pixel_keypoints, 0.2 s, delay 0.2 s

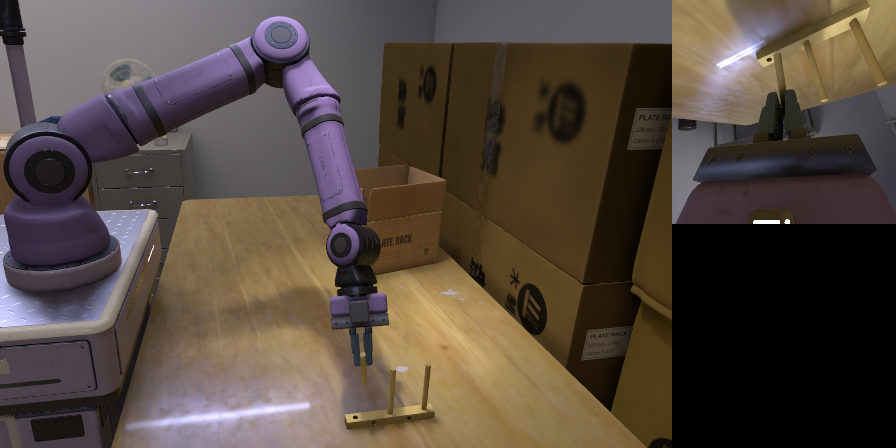R 45 224 834, 8 98 -18, 100 -8 -2, 8. Camera 605, 2 -94 -34

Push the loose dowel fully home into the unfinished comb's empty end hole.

R511604501515712473527709478
